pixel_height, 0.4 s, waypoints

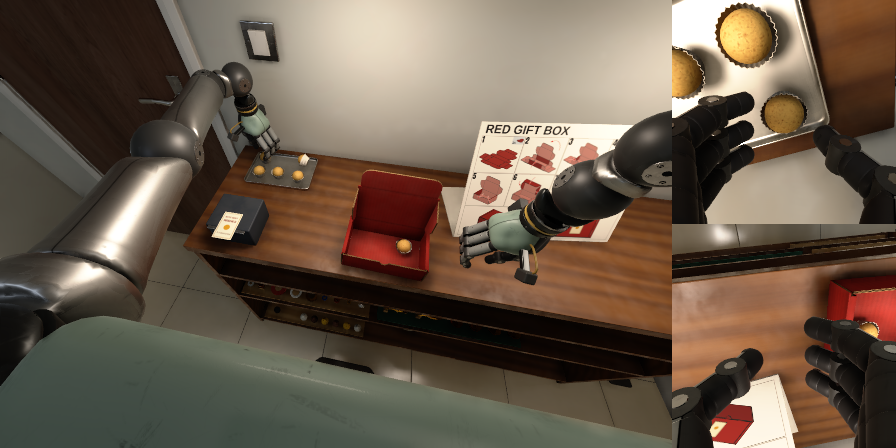R 302 472 247, -11 99 11, -97 -14 20, 31, tips 0 -25 145, 23 24 147, 0 24 147, -23 24 147. L -246 546 688, 2 99 10, -83 -4 55, 45, tips 0 32 145, 23 -31 147, 0 -31 147, -23 -30 146. Base. Head 11 55. Camera 606, 0 82 57, 100 0 0

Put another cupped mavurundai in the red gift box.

R479255134500500500501t500500500i500501500m500500500r500500500 L264155027500500500501t500501500i500500500m500500500r500500500 B500500500 E499499
